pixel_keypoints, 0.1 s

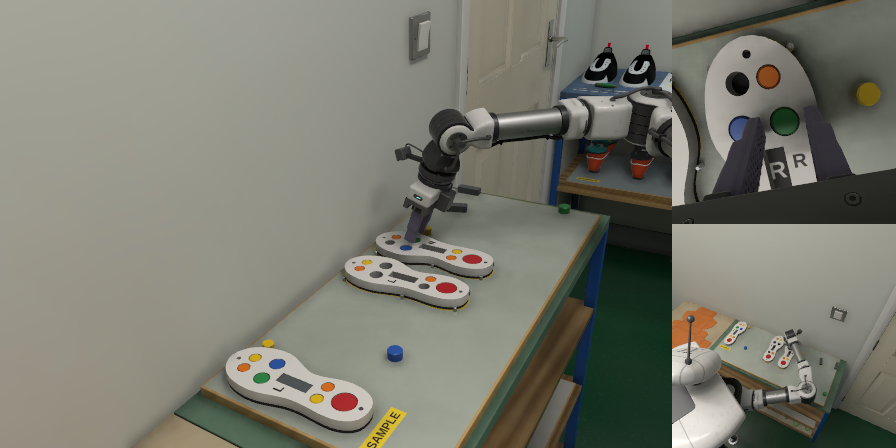R 158 14 1232, -20 79 58, 55 -39 74, 32. Base. Camera 623, -5 -90 -44

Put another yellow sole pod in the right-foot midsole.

R596417501574502500586487500 B500500500
